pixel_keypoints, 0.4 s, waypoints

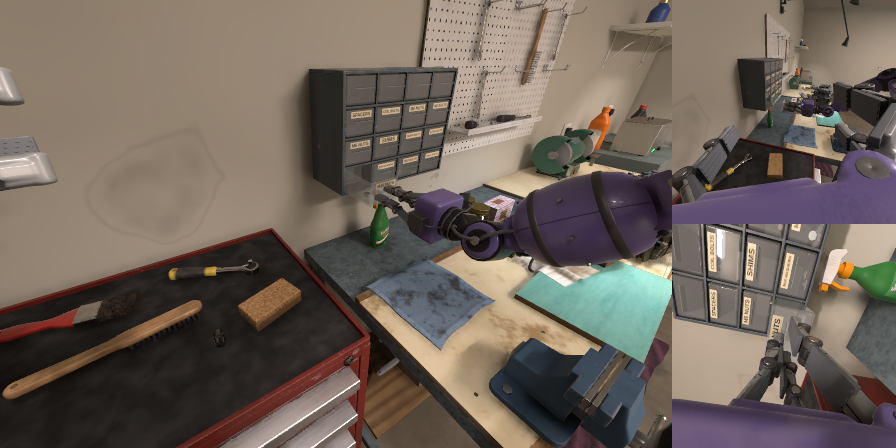R 132 -74 679, -54 -42 73, 0 87 50, 3. L -260 -73 248, 68 -30 66, 72 9 -69, 128. Camera 440, 0 -87 -50

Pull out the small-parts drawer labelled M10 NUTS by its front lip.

R600487481559452485558461480 L068405500201355501203385500
